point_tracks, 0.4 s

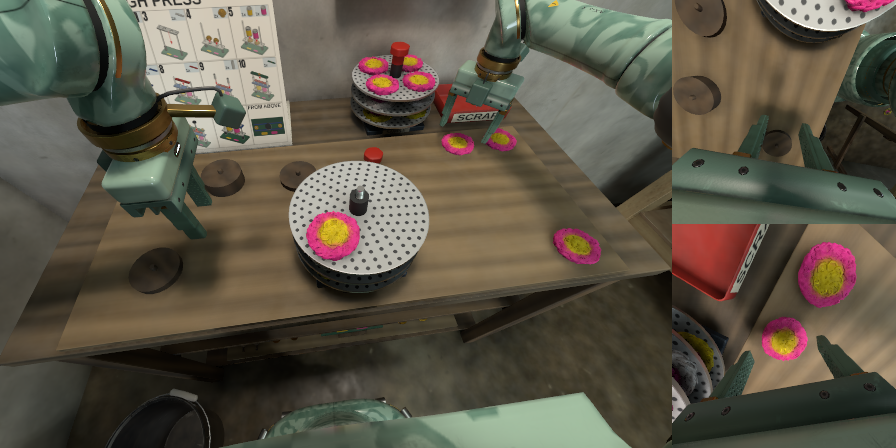R 289 -215 588, 0 56 83, 79 51 -34, 88. L -184 -13 352, 0 56 83, 13 82 -55, 44. Base. Head -7 56. Camera 430, 0 -56 -83
0: (490.7, 71.4, 0.488)
1: (441.7, 117.9, 0.606)
2: (487.9, 136.4, 0.570)
10: (143.2, 139.6, 0.252)
11: (193.5, 233.2, 0.334)
12: (201.0, 194.8, 0.370)
base: (0.000, 0.000, 0.000)
head: (-0.121, 0.981)

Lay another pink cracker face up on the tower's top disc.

0: (481.3, 89.4, 0.517)
1: (436.9, 130.7, 0.634)
2: (479.3, 148.6, 0.599)
10: (143.0, 139.8, 0.252)
11: (193.5, 233.2, 0.334)
12: (201.0, 194.8, 0.370)
